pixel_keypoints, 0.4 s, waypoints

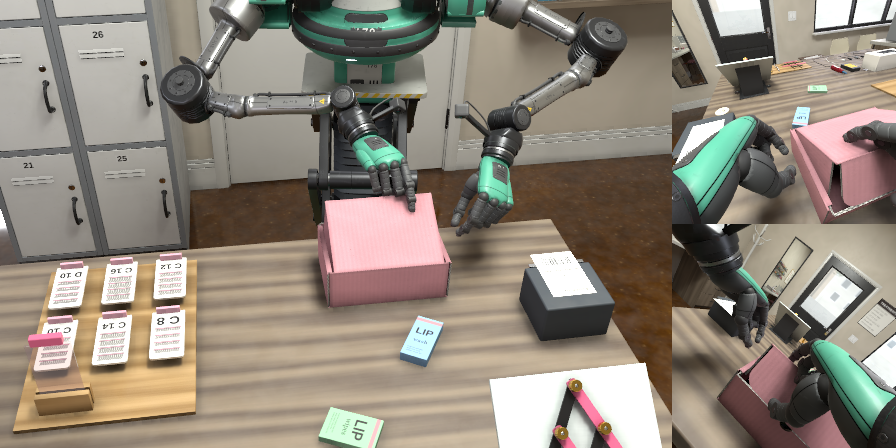R 118 -38 1427, 22 95 21, 41 10 -91, 38, tips 16 20 124, 12 99 123, 6 47 71, -9 41 61, -21 40 55. L 224 3 1396, -52 78 35, -15 -48 86, 7, tips 16 -33 122, 16 -65 124, 6 -44 68, -10 -40 60, -21 -40 55. Base. Camera 937, 0 -80 -60

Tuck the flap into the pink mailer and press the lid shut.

R548377500557469493566472507t500500500i504476502m500497497r500500499l500500499 L657427498616498498619508502t500495500i500506499m500500501r499499502l500500502 B499501500
